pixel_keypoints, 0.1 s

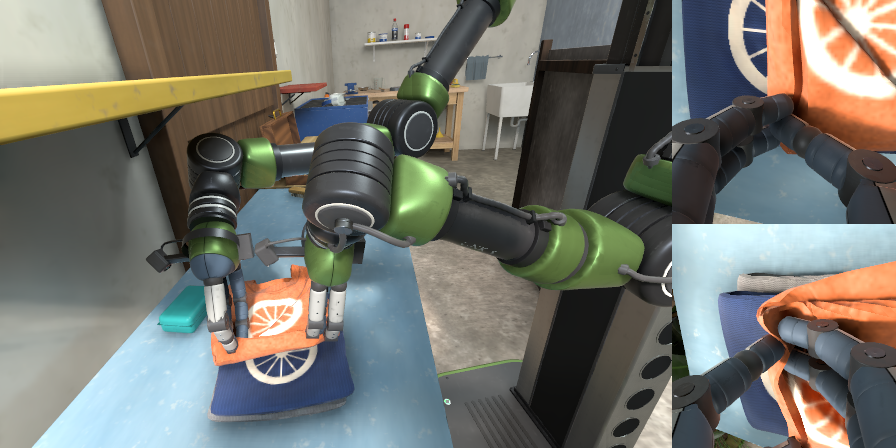R -137 148 431, 13 98 14, -10 -12 99, 0, tips 0 -9 146, 12 5 147, -12 5 147. L -21 135 440, -11 90 41, -12 -42 90, 0, tips 0 0 143, 12 -3 146, -12 -8 146. Base. Camera 389, -6 -90 -43

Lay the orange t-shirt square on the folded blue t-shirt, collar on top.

R380533497t500525485i500480490m500480490 L494533498484643497486659497t500482489i500516492m500518491 B500500500
